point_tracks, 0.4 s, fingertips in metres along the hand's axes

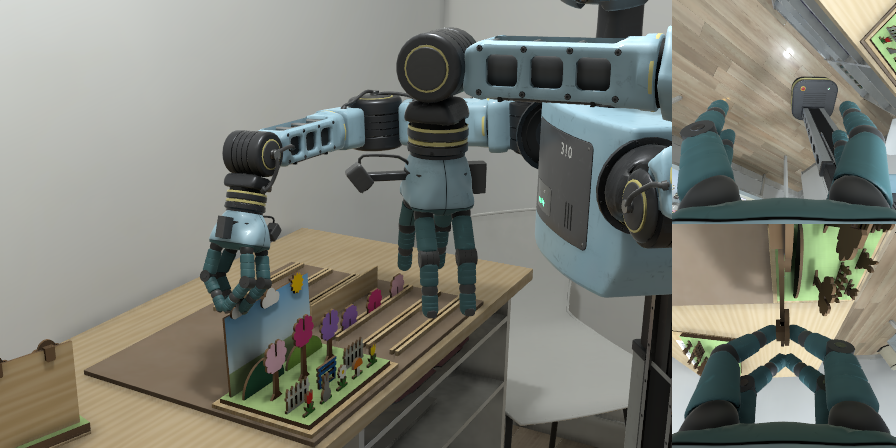R -152 115 1352, -14 99 -4, 86 10 -50, 6, tips 19 -12 130, 19 9 130, -19 6 130, -19 -3 130. L 101 57 961, 1 95 30, -12 -30 95, 112, tips 19 66 131, 19 -66 131, -19 -66 131, -19 66 131. Base. Camera 676, -1 -95 -30
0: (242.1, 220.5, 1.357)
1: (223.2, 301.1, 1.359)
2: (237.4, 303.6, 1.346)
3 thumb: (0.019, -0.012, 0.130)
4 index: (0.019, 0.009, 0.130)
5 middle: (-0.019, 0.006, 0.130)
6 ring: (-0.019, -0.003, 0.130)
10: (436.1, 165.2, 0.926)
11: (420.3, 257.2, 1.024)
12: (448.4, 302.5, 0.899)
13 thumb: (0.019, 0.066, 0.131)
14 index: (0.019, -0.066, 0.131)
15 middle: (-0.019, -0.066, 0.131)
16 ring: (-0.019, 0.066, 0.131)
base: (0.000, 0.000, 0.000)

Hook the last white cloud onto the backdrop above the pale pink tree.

0: (248.0, 224.2, 1.358)
1: (228.8, 304.8, 1.356)
2: (239.9, 307.0, 1.347)
3 thumb: (0.019, 0.013, 0.115)
4 index: (0.019, -0.027, 0.102)
5 middle: (-0.019, -0.030, 0.103)
6 ring: (-0.019, 0.032, 0.101)
10: (436.2, 165.3, 0.926)
11: (420.2, 257.4, 1.024)
12: (448.3, 302.6, 0.899)
